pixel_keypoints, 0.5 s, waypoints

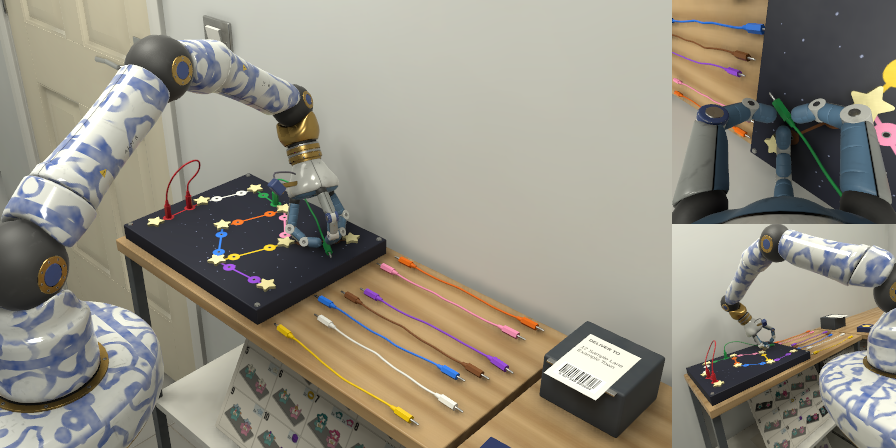R -14 36 1447, 25 97 -1, -32 10 94, 19, tips 0 -18 133, 15 9 132, -15 8 132. Base. Camera 788, -2 -87 -50

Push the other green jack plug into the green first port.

R474432501494531506490532496t500508500i493496500m508496501 B500500500
